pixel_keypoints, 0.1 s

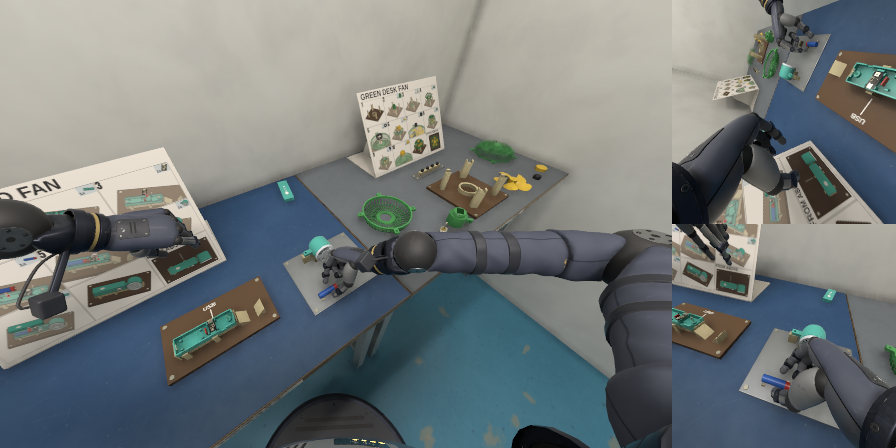R -12 143 525, -41 81 42, -56 -59 58, 12, tips 15 27 125, 15 66 125, 7 43 74, -10 40 66, -21 39 59. L -335 53 477, -17 32 93, -92 28 -27, 29, tips 15 -16 124, 15 -77 125, 6 -44 74, -10 -40 66, -22 -39 59. Base. Camera 503, 0 -70 -72

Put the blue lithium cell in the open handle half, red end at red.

R515536508495600511489588503t500500500i500500500m500500499r500500500l500500500 L308512500328542498358529502t500500500i500501500m500500500r500500500l500500500 B500500500
